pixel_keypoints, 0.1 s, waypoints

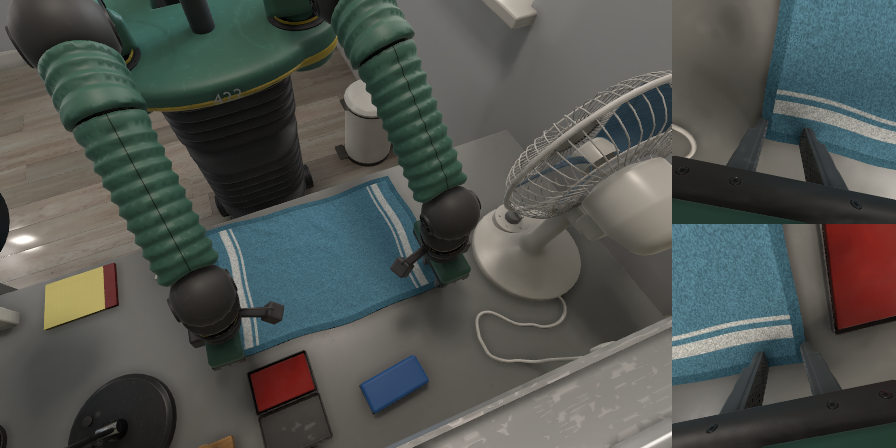R -191 218 612, -14 52 84, 33 83 -46, 40. L 197 93 669, 19 41 89, -33 -83 45, 40. Base. Camera 655, -2 -47 -88

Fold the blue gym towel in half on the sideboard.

R385652503392653502398702502 L602538501590548501604588501 B500500500
